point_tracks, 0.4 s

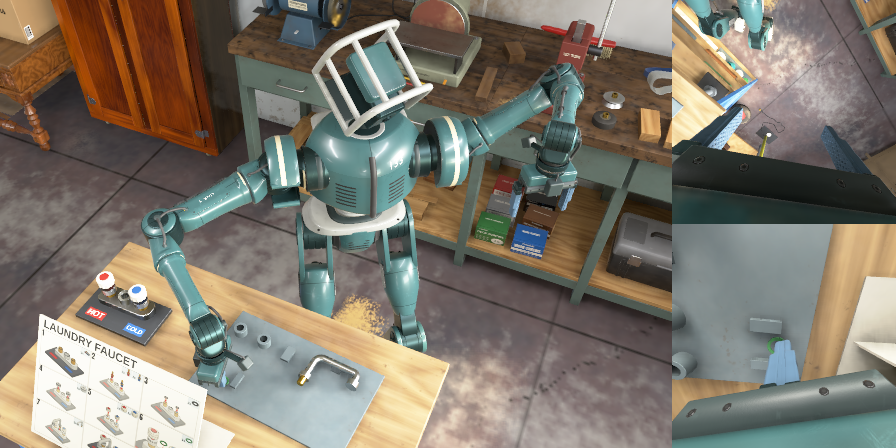R -272 371 1527, 1 68 73, -17 72 -67, 0. L 468 -38 1499, 1 69 72, 98 -13 12, 110. Base. Camera 1384, -1 -69 -72
0: (212.3, 352.8, 1.439)
1: (221.0, 376.4, 1.534)
2: (218.6, 383.9, 1.520)
10: (549.0, 167.4, 1.412)
11: (563.5, 202.8, 1.506)
12: (510.2, 210.1, 1.491)
base: (0.000, 0.000, 0.000)

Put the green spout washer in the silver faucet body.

0: (212.5, 347.6, 1.438)
1: (225.2, 365.2, 1.544)
2: (214.8, 385.7, 1.507)
10: (549.0, 167.3, 1.412)
11: (563.5, 202.8, 1.506)
12: (510.2, 210.0, 1.491)
